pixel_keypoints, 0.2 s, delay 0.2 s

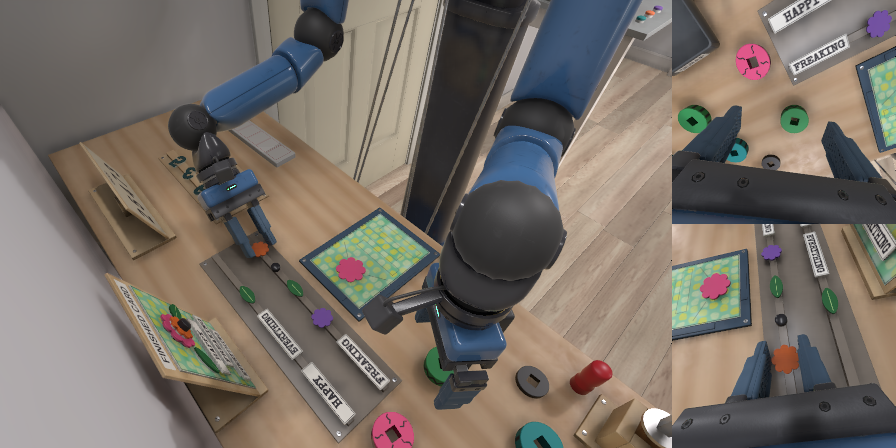R -135 36 670, 46 88 16, -76 48 -45, 33. L 120 155 454, -3 67 74, -6 -74 67, 94. Camera 556, 3 -67 -74

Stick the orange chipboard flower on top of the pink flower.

R393426473440510473417531475 L628614500
